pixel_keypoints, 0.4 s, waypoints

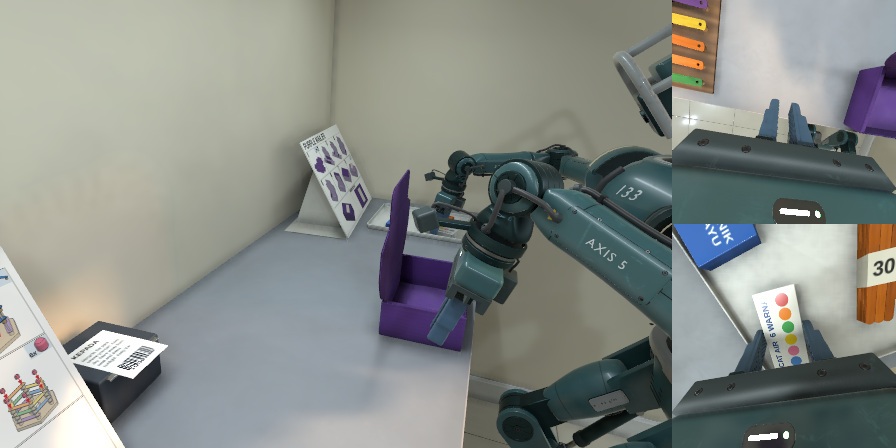R 308 11 1339, -21 87 45, 56 -27 79, 50. L 134 135 574, -35 83 42, 33 -31 89, 15. Base. Camera 480, 5 -94 -35

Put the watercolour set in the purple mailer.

R613447498597505501605496495 L648544499 B500500500
